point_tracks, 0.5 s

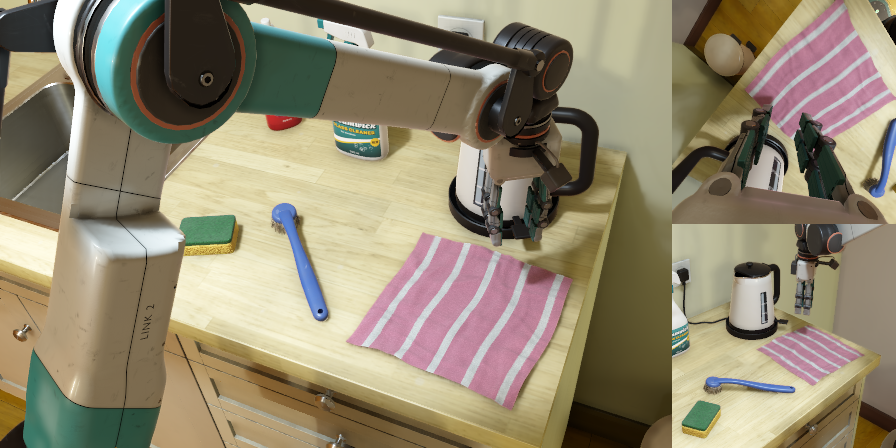R 246 -3 963, 10 72 68, -99 13 1, 42. Camera 1722, -11 -72 -68
0: (519.5, 152.0, 0.880)
1: (535.0, 217.8, 0.962)
2: (490.5, 223.5, 0.963)

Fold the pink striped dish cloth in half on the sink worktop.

0: (579.3, 173.2, 0.891)
1: (588.6, 233.7, 0.977)
2: (547.7, 244.7, 0.970)
